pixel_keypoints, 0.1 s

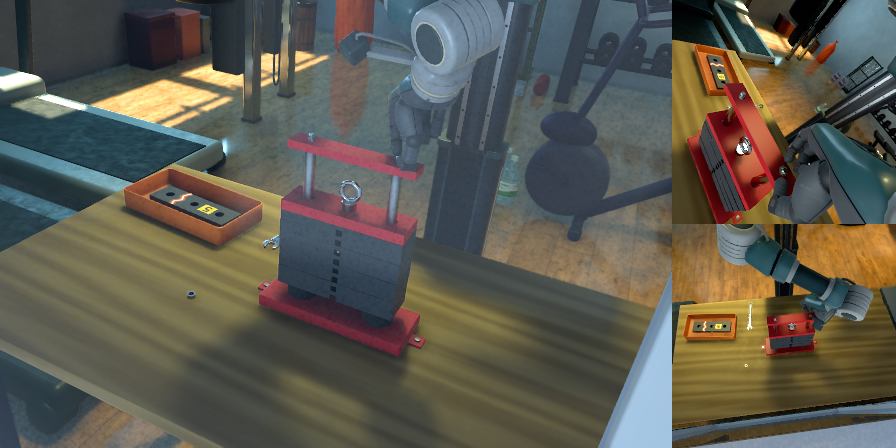R 85 -80 799, -7 87 50, -9 -50 86, 12, tips 18 28 106, 17 66 108, 6 43 74, -10 40 66, -21 39 60. Base. Camera 1395, 7 -87 -49

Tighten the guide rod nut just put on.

R574273499564416499560401499t500500500i500500500m500500499r500500500l500501499 B500500500
